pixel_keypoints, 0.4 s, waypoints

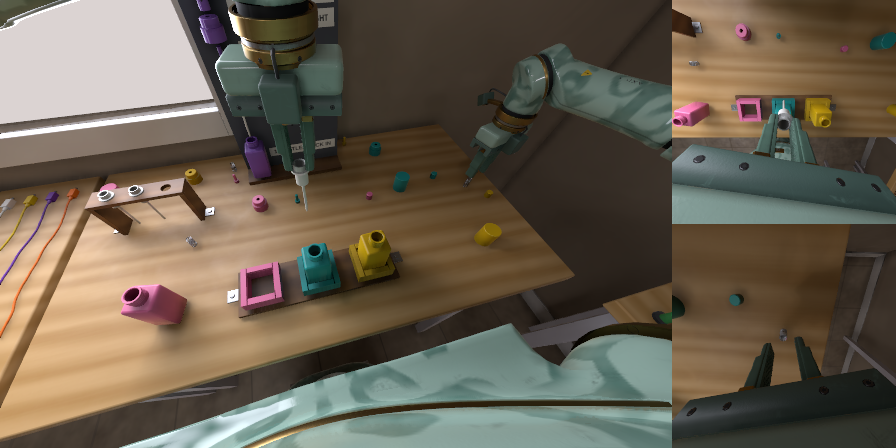R 355 -137 562, -1 57 82, 88 -39 28, 30. L -50 -87 302, 0 57 82, 100 -1 1, 17. Base. Camera 443, 0 -57 -82

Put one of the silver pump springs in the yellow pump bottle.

R670352500632423500646413500 L589286421571438447545439448 B500500500
